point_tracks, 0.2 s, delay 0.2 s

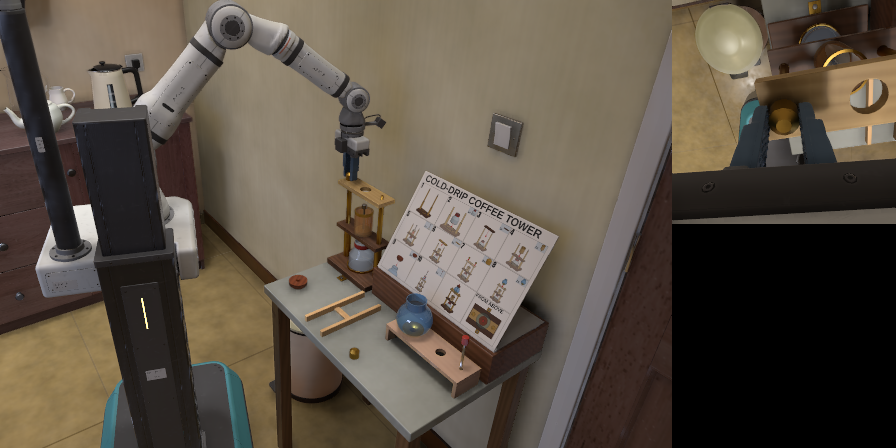R 41 -143 1539, -3 87 50, 51 44 -74, 24. Base. Camera 929, 3 -87 -49
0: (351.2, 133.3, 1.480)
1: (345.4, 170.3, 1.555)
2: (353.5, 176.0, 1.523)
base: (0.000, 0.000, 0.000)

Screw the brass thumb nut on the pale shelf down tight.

0: (351.5, 133.4, 1.479)
1: (344.3, 169.4, 1.560)
2: (355.2, 177.1, 1.517)
